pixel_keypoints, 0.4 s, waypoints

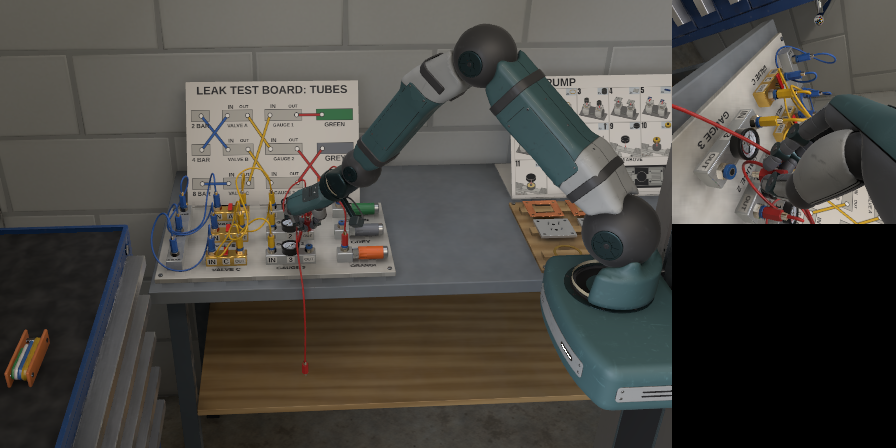R -59 -1 1719, 3 45 89, -100 -1 4, 4, tips 16 37 124, 24 54 126, 7 59 125. Base. Camera 1797, 0 -86 -52

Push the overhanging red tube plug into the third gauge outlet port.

R467466504476506504468506504t500513495i498492497m499493497 B501500500
